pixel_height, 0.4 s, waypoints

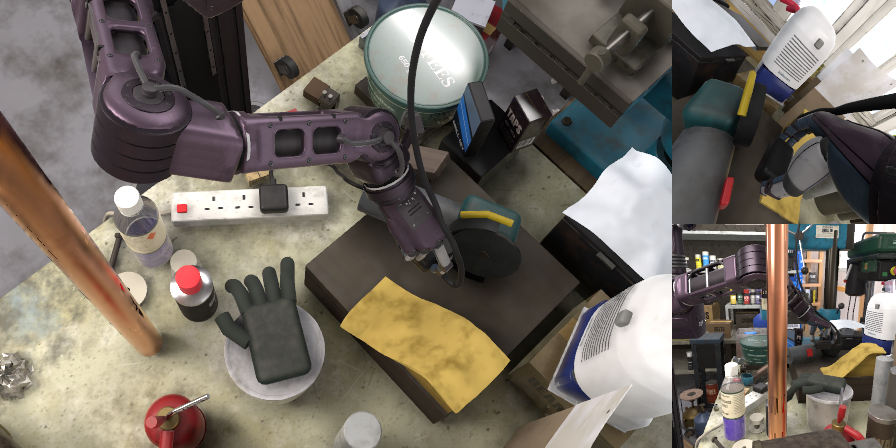R 173 896 330, 9 99 -10, 67 -14 -73, 54, tips 13 5 105, 20 72 106, 5 72 105, -8 34 48, -18 34 43. Camera 1083, 6 93 37, 100 -6 0

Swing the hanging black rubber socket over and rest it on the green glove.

R420246187500500500485t502535493i499482498m499482496r499501499l500500500
